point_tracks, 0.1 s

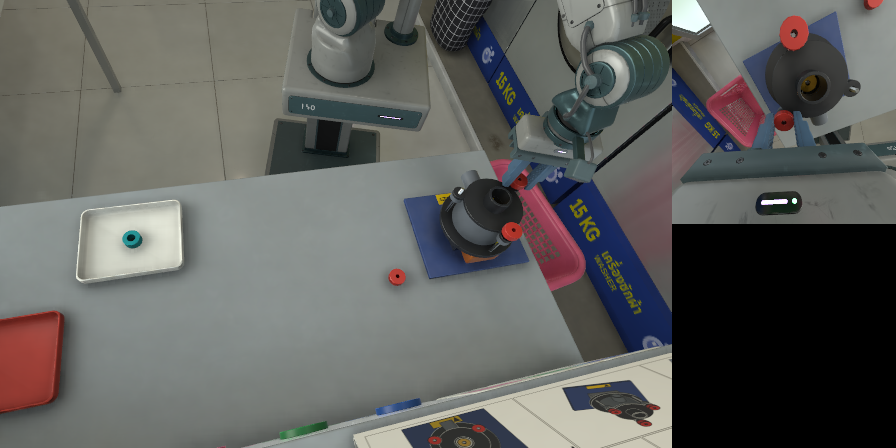R 304 -73 652, -11 46 88, -99 -17 -4, 26. Camera 1463, 11 -46 -88
0: (563.3, 130.9, 0.546)
1: (531.7, 181.2, 0.653)
2: (504.7, 176.4, 0.651)

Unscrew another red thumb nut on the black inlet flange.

0: (563.4, 131.2, 0.546)
1: (523.5, 178.0, 0.654)
2: (513.8, 181.0, 0.649)
